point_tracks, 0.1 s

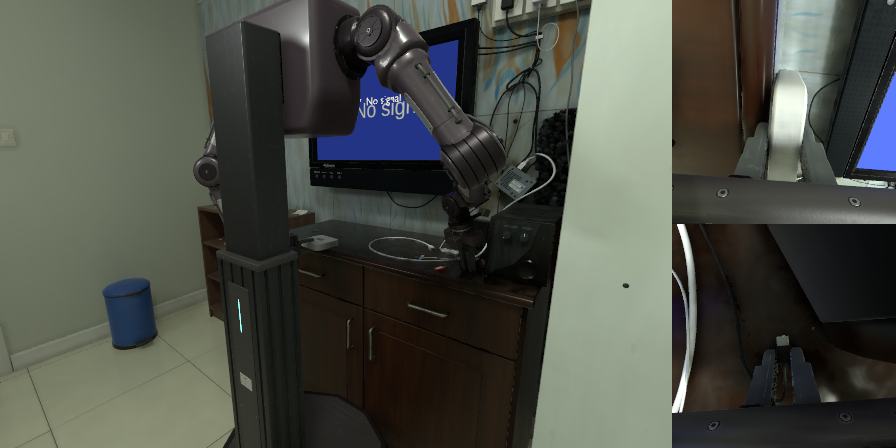R 402 126 986, 29 90 33, 42 19 -89, 12. L -98 79 1257, 75 -16 65, -2 -98 -21, 27. Base. Camera 1145, -2 -98 -22
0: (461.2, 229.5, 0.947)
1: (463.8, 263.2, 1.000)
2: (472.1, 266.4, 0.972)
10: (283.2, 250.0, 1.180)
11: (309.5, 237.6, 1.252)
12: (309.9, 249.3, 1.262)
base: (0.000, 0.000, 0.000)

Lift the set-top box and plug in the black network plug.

0: (461.3, 229.5, 0.946)
1: (465.4, 263.8, 0.995)
2: (470.6, 265.8, 0.977)
10: (283.4, 250.3, 1.180)
11: (309.7, 241.2, 1.255)
12: (309.9, 246.2, 1.260)
